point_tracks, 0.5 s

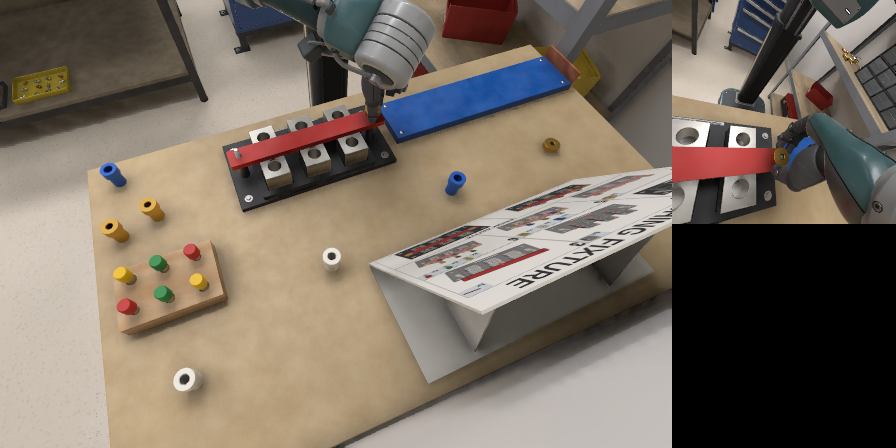R 66 -205 616, 0 47 89, 14 -88 46, 21, tips 14 29 124, 24 65 125, 5 66 124, -11 43 56, -22 42 51. Base. Camera 1386, 0 -46 -89
0: (379.8, 45.2, 0.510)
1: (370.9, 115.9, 0.607)
2: (373.0, 99.0, 0.626)
3: (0.014, 0.029, 0.124)
4: (0.024, 0.065, 0.125)
5: (0.005, 0.066, 0.124)
6: (-0.011, 0.043, 0.056)
7: (-0.022, 0.042, 0.051)
base: (0.000, 0.000, 0.000)

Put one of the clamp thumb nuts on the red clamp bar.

0: (379.2, 45.4, 0.511)
1: (364.6, 109.2, 0.615)
2: (378.2, 104.9, 0.620)
3: (0.018, 0.049, 0.118)
4: (0.022, 0.056, 0.122)
5: (0.005, 0.059, 0.122)
